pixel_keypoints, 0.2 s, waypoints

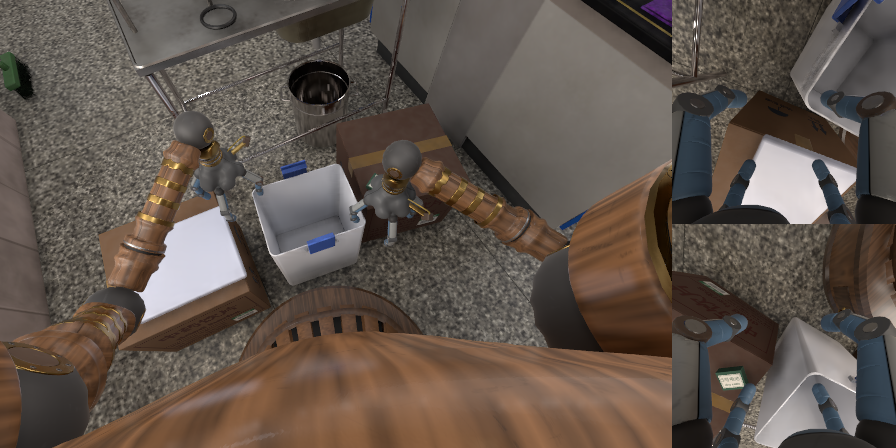R 141 -23 899, 1 40 92, -100 9 -3, 139, tips 0 -79 179, 80 0 179, 0 79 179, -79 0 179. L -316 -94 931, 0 40 91, 100 -8 4, 139, tips 0 79 179, 79 0 179, 0 -79 179, -79 0 179. Camera 1233, 0 -40 -92

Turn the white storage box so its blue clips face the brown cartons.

R552464525572488523519496521t500501500i500500500m500500500r500500500 L386426525426454521372461523i499500500m500501500r501500500
